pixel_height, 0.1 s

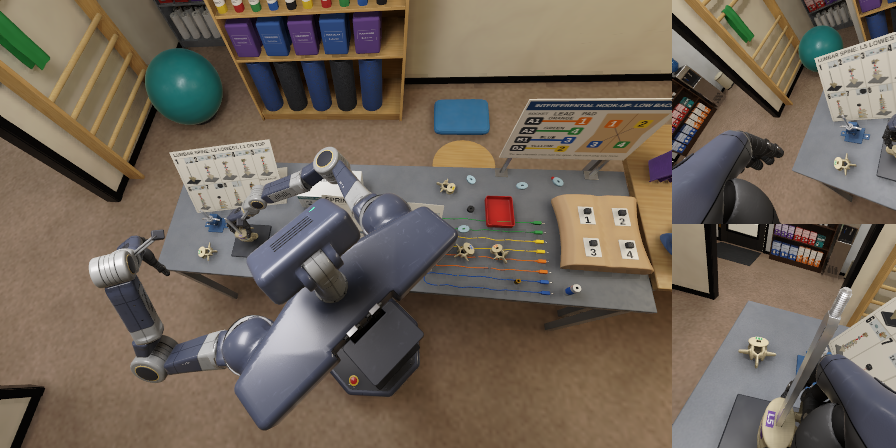R -544 1186 501, -11 93 -36, -95 0 30, 31, tips 16 14 124, 15 76 125, 6 44 63, -10 42 56, -22 42 51. L -618 822 287, 0 100 0, 68 0 -73, 96, tips 15 12 123, 21 -106 124, 4 -106 125, -13 -107 122, -28 -104 102. Base. Camera 1305, -12 91 40, 99 14 0

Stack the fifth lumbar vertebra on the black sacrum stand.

R240232116500498500485t500520497i502482496m500500500r500499500l501499501 L155257484500500500500 B500500500
